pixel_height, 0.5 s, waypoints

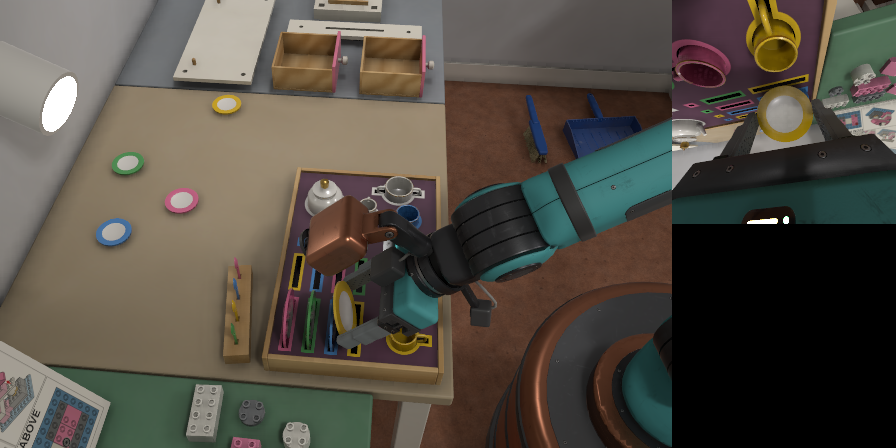R 18 657 413, -66 74 6, -10 0 -100, 75. Camera 731, 0 77 64, 100 0 0

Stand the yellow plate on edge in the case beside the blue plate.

R364315061500500500494
